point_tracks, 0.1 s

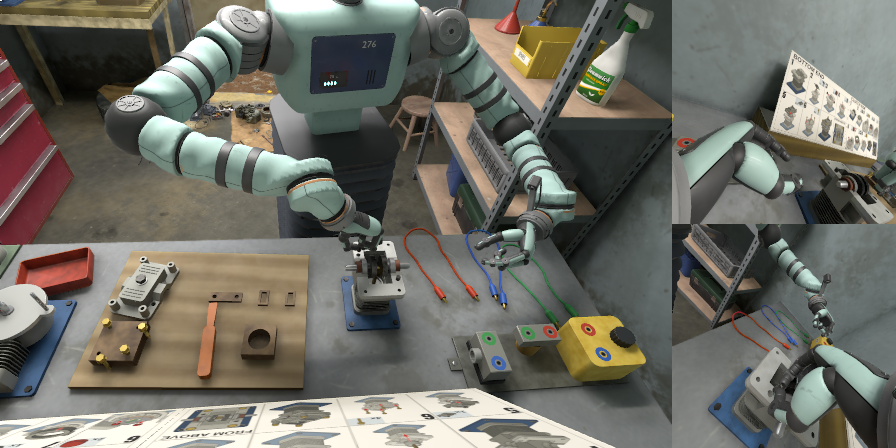R 47 52 700, -6 69 72, 99 -2 10, 0, tips 15 29 90, 16 45 92, 6 38 52. L 281 56 693, -98 20 9, -9 -72 69, 12, tips 13 -22 104, 13 -56 105, 5 -37 62. Base. Camera 678, 6 -69 -72
0: (367.2, 204.4, 0.614)
1: (354.4, 250.2, 0.699)
2: (364.7, 249.9, 0.701)
3: (0.015, 0.029, 0.090)
4: (0.016, 0.045, 0.092)
5: (0.006, 0.038, 0.052)
10: (548.5, 240.6, 0.683)
11: (480.5, 246.4, 0.704)
12: (486.6, 259.4, 0.682)
13: (0.013, -0.022, 0.104)
14: (0.013, -0.056, 0.105)
15: (0.005, -0.037, 0.062)
base: (0.000, 0.000, 0.000)

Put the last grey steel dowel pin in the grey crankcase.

0: (365.0, 206.8, 0.613)
1: (354.0, 251.2, 0.701)
2: (364.5, 250.7, 0.703)
3: (0.016, 0.035, 0.088)
4: (0.017, 0.040, 0.089)
5: (0.006, 0.037, 0.053)
10: (548.5, 240.5, 0.683)
11: (480.5, 246.3, 0.704)
12: (486.6, 259.4, 0.682)
14: (0.012, -0.056, 0.105)
15: (0.005, -0.037, 0.063)
